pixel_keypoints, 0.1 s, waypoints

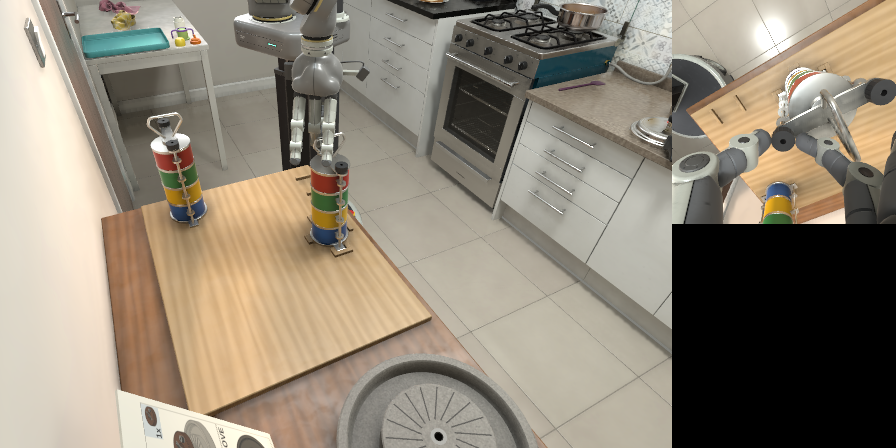R -38 -194 919, -1 77 64, -9 64 -77, 26, tips 0 -26 175, 30 120 161, 0 23 177, -30 123 158. Base. Camera 701, 1 -77 -64

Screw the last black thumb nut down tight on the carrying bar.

R481285500486359496476371505t500504500i500505496m500496500r500500499 B500500500
